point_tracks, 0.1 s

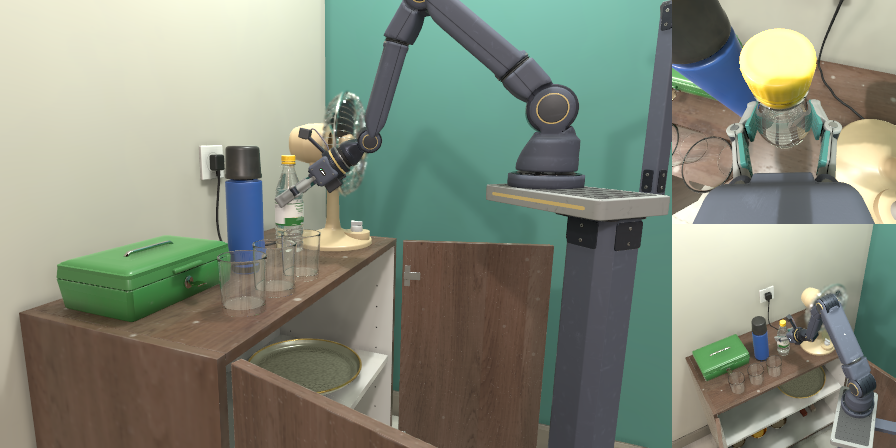R -113 -58 1042, -81 55 21, 12 -18 98, 61. Camera 1080, 0 -98 -18
0: (327.9, 167.0, 1.017)
1: (280.6, 199.8, 1.003)
2: (288.9, 195.1, 1.082)

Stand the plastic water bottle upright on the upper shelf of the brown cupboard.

0: (340.5, 165.8, 1.011)
1: (294.1, 199.1, 0.990)
2: (298.5, 194.6, 1.066)
